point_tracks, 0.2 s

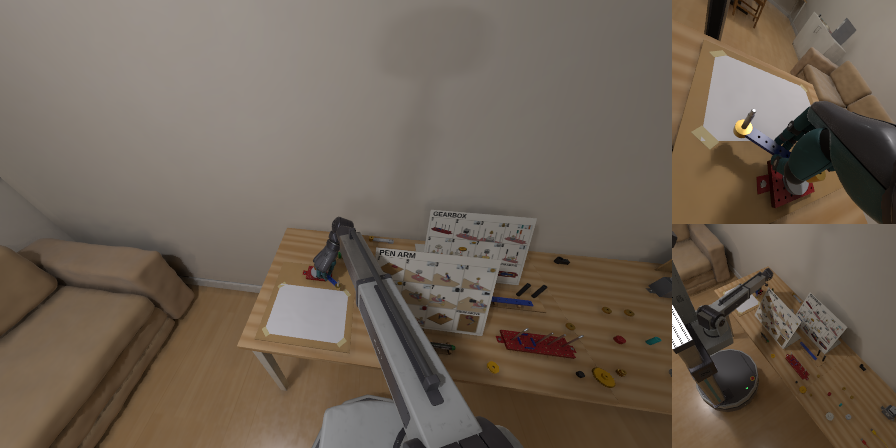R -39 218 950, 0 72 70, -68 51 -52, 12, tips 15 33 122, 24 60 122, 7 60 122, -8 29 64, -17 31 57. Base. Camera 872, 0 -73 -68
0: (325.0, 257.2, 0.867)
1: (328.4, 272.2, 0.959)
2: (323.1, 276.9, 0.942)
3: (0.015, 0.033, 0.122)
4: (0.024, 0.060, 0.122)
5: (0.007, 0.060, 0.122)
6: (-0.008, 0.029, 0.064)
7: (-0.017, 0.031, 0.057)
base: (0.000, 0.000, 0.000)

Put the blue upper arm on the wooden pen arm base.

0: (325.0, 257.3, 0.867)
1: (327.6, 273.0, 0.957)
2: (324.3, 276.0, 0.946)
3: (0.018, 0.051, 0.115)
4: (0.023, 0.053, 0.121)
5: (0.006, 0.051, 0.119)
6: (-0.009, 0.029, 0.062)
7: (-0.016, 0.031, 0.058)
